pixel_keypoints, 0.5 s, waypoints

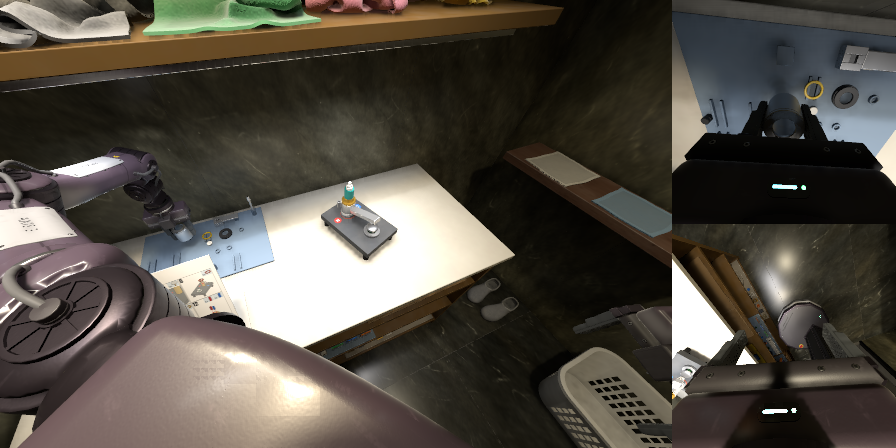R 410 218 327, 0 64 77, 3 77 -64, 110. L -520 33 766, 0 64 77, 93 -29 24, 47. Base. Camera 685, 0 -64 -77

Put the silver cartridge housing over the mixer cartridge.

R873697503 L388444497409480498392489496 B500500500
